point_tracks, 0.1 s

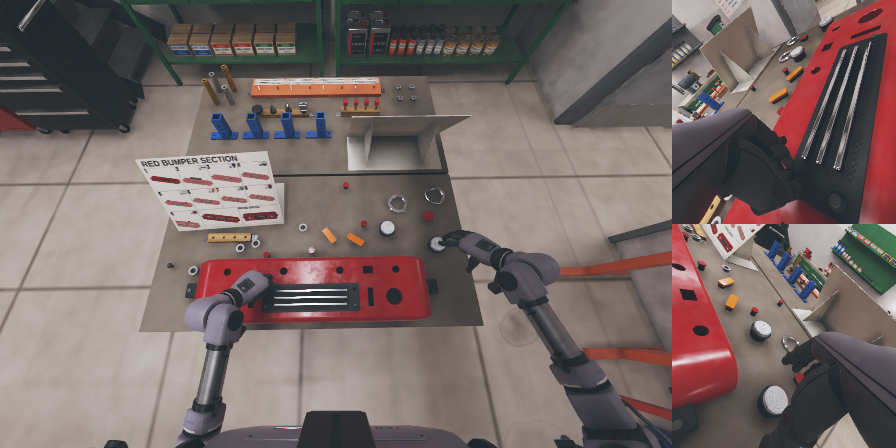R 390 102 746, -1 34 94, -57 -77 27, 96, tips 15 -12 123, 26 105 124, 5 106 125, -16 106 122, -40 102 103. L -232 218 762, 1 34 94, -63 73 -26, 13, tips 16 -31 124, 21 -59 126, 5 -59 125, -11 -40 63, -27 -38 57. Base. Head 0 69. Camera 875, 0 -36 -93
0: (477.0, 245.2, 0.633)
1: (468.0, 269.0, 0.731)
2: (442.6, 240.1, 0.762)
3: (0.015, -0.012, 0.123)
4: (0.026, 0.105, 0.124)
5: (0.005, 0.106, 0.125)
6: (-0.016, 0.106, 0.122)
7: (-0.040, 0.102, 0.103)
10: (252.3, 285.5, 0.649)
11: (261.4, 292.6, 0.757)
12: (268.6, 284.5, 0.766)
13: (0.016, -0.031, 0.124)
14: (0.021, -0.059, 0.126)
15: (0.005, -0.059, 0.125)
16: (-0.011, -0.040, 0.063)
17: (-0.027, -0.038, 0.057)
base: (0.000, 0.000, 0.000)
head: (-0.001, 1.201)

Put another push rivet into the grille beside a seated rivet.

0: (476.9, 245.3, 0.633)
1: (468.0, 269.1, 0.731)
2: (442.5, 240.2, 0.762)
10: (253.7, 286.0, 0.660)
11: (263.9, 291.3, 0.771)
12: (268.1, 286.5, 0.776)
13: (0.015, -0.033, 0.124)
14: (0.021, -0.057, 0.125)
17: (-0.027, -0.039, 0.056)
